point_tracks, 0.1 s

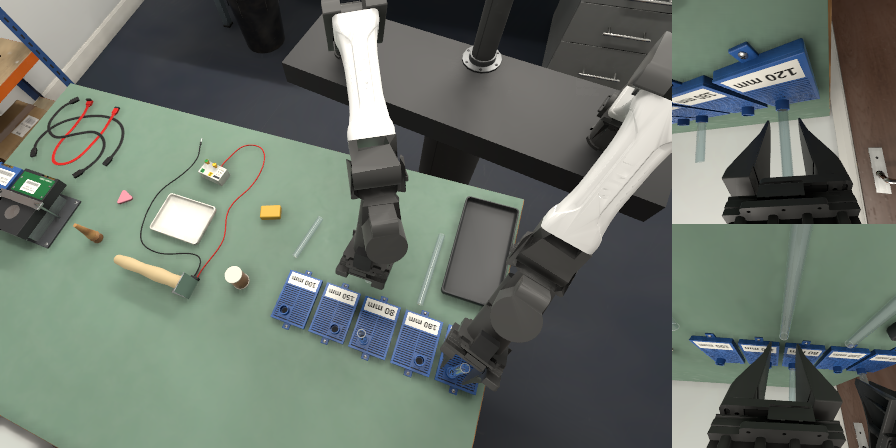R 65 89 718, -9 79 60, 92 29 -24, 33. L 198 241 626, -45 83 32, 77 55 -34, 38. Camera 731, -10 -42 -90
0: (379.9, 219.3, 0.646)
1: (356.5, 265.3, 0.724)
2: (382.8, 274.3, 0.712)
10: (497.6, 314.4, 0.587)
11: (470.1, 381.1, 0.616)
12: (439.6, 357.4, 0.635)

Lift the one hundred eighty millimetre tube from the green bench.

0: (379.5, 222.4, 0.665)
1: (356.7, 265.7, 0.746)
2: (382.3, 274.5, 0.734)
10: (497.6, 314.3, 0.587)
11: (469.9, 380.9, 0.616)
12: (439.7, 357.4, 0.635)
